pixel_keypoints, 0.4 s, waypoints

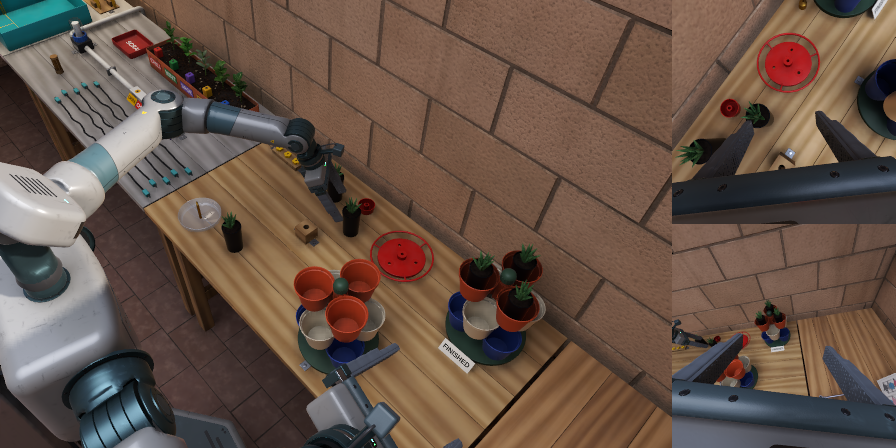R 106 225 707, 56 -8 82, 53 80 -29, 128. L 10 -59 1555, 40 62 67, -9 76 -65, 99. Base. Camera 1340, 2 -65 -76

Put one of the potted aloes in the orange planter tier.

R534815500549686500615838500 L482420534505478537498435535 B500500500
